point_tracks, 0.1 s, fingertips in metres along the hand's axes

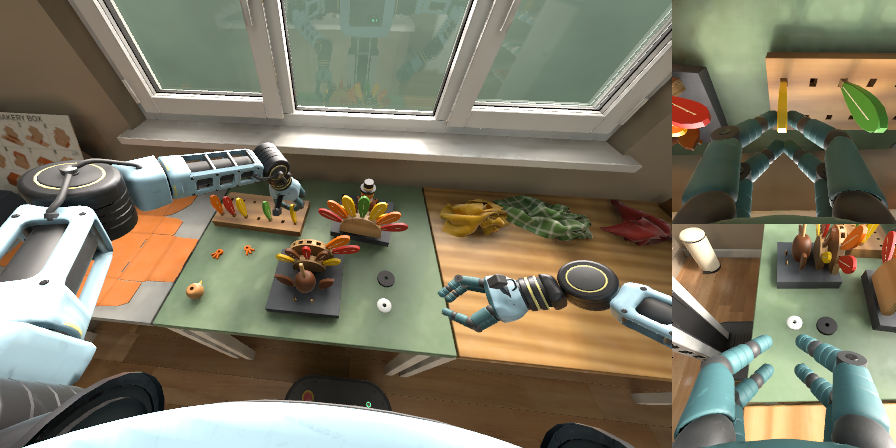R 255 181 499, -72 36 59, 11 -79 61, 23, tips 19 -20 131, 19 20 131, -19 20 131, -19 -20 131. L -140 -69 725, 5 33 94, -99 -13 10, 4, tips 19 8 131, 19 -12 131, -19 -6 131, -19 6 131. Base. Camera 637, 0 -63 -78
0: (513.5, 294.9, 0.428)
1: (451.2, 314.0, 0.486)
2: (447.3, 294.4, 0.513)
3 thumb: (0.019, -0.020, 0.131)
4 index: (0.019, 0.020, 0.131)
5 middle: (-0.019, 0.020, 0.131)
6 ring: (-0.019, -0.020, 0.131)
10: (281.8, 183.3, 0.612)
11: (288.3, 201.2, 0.726)
12: (295.5, 202.0, 0.724)
13 thumb: (0.019, 0.008, 0.131)
14 index: (0.019, -0.012, 0.131)
15 middle: (-0.019, -0.006, 0.131)
16 ring: (-0.019, 0.006, 0.131)
base: (0.000, 0.000, 0.000)

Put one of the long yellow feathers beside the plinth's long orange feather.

0: (513.5, 294.9, 0.428)
1: (451.3, 314.0, 0.486)
2: (447.3, 294.4, 0.513)
4 index: (0.019, 0.021, 0.131)
5 middle: (-0.019, 0.019, 0.131)
6 ring: (-0.019, -0.019, 0.131)
10: (281.8, 183.3, 0.612)
11: (288.9, 201.2, 0.726)
12: (294.9, 201.9, 0.724)
13 thumb: (0.019, -0.007, 0.123)
14 index: (0.019, 0.012, 0.119)
15 middle: (-0.019, 0.013, 0.118)
16 ring: (-0.019, -0.015, 0.119)
